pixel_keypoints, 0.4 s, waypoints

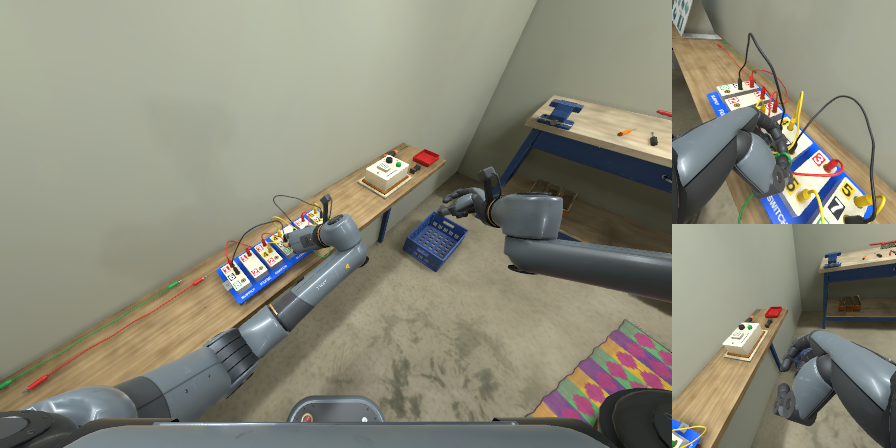R 278 -45 589, -59 16 80, 68 -43 59, 8, tips 17 29 107, 25 63 109, 6 44 75, -13 40 67. L -112 31 722, -13 -5 99, 92 -38 10, 0, tips 17 -36 106, 24 -50 105, 6 -45 64, -13 -42 57. Base. Head 0 48. Camera 623, 0 -67 -74

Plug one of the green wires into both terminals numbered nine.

R655454506601476501606469509t500500500i500501500m500500500r500500500 L463518490468509493460515491t500505501i501487504m500501511r500502509 B500500500
